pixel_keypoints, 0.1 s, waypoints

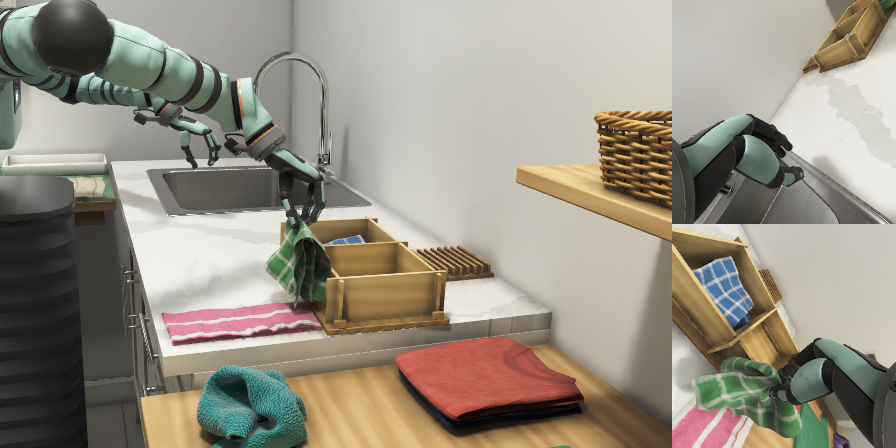R -53 -5 1125, 3 100 -4, 97 -2 25, 0, tips 10 29 105, 16 41 105, 4 43 106. L -304 -141 1651, 17 95 25, -98 15 10, 24, tips 13 -21 105, 18 -57 105, 3 -58 105. Base. Camera 443, 3 -96 -27

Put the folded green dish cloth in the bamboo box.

R480392512480506512489506511t504518494i500490496m499495497 L355328500358409500375404501t500500500i500500500m500499500 B500500500
